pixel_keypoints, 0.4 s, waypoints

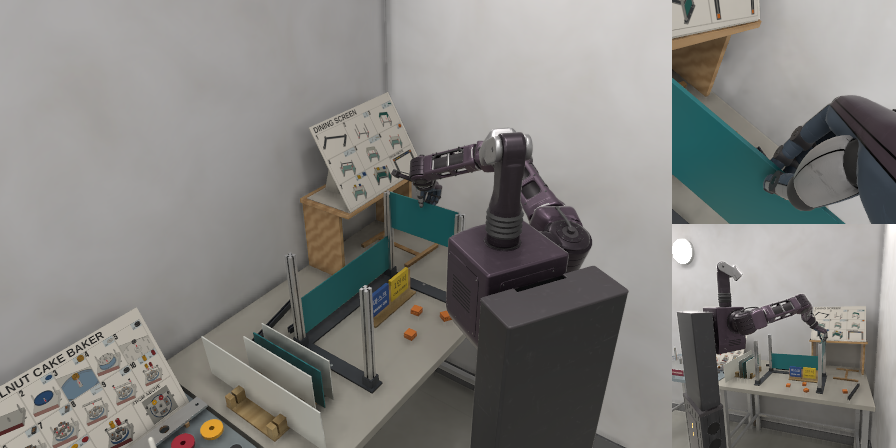R 266 -64 1756, -6 79 62, 53 -50 69, 0, tips 12 34 104, 17 45 105, 3 44 105, -11 42 102, -24 40 91. Base. Camera 1157, -7 -87 -50

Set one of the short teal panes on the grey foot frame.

R590466531583514529585509529t499527486i499480489m501495498r501498499l502499499 B500500500
